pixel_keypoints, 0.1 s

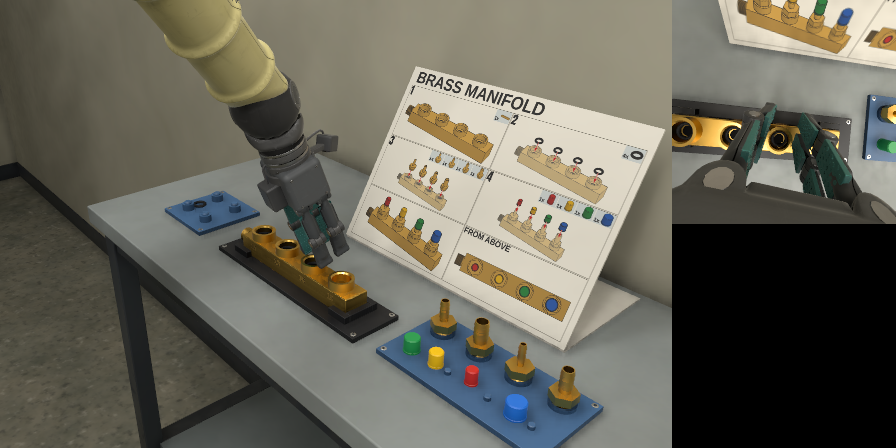R -19 26 977, 30 76 58, 51 39 -77, 35. Camera 537, 0 -89 -45

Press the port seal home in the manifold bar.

R455419503474508501491530505
